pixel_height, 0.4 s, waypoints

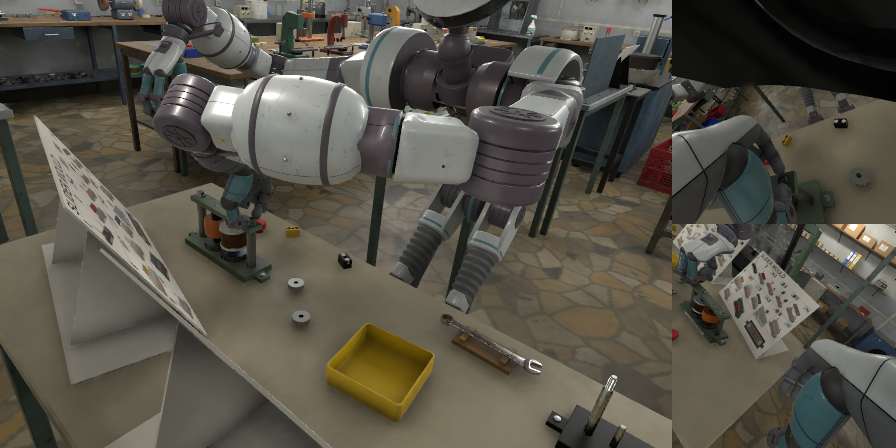R -397 310 1142, 0 100 0, -37 0 -93, 51, tips 21 22 153, 30 93 155, 6 94 154. L -135 402 748, -2 100 0, -39 0 -92, 5, tips 24 -40 134, 26 -77 136, 8 -54 92. Base. Camera 514, 3 47 88, 100 -7 0

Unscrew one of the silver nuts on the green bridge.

R169109204500500500499t500500500i500500500m500500500 L249220112499557498500t500500500i501500500m500500500 B500500500
